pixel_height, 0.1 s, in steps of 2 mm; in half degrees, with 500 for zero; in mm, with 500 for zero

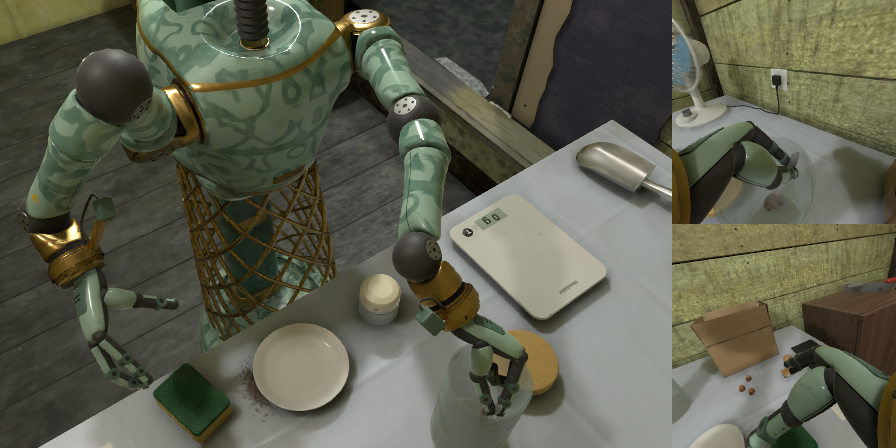R -209 647 359, 81 58 -9, -17 9 -98, 81, tips 13 -10 103, 18 89 104, 3 90 105. L 192 678 291, -1 75 -66, -100 -5 -4, 0, tips 12 -34 104, 14 -44 106, 5 -37 55. Camera 1505, 1 77 64, 100 -1 0

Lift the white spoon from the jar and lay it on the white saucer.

R156339429500500500500 L498389429498500500500t502490497i502511496m500500498
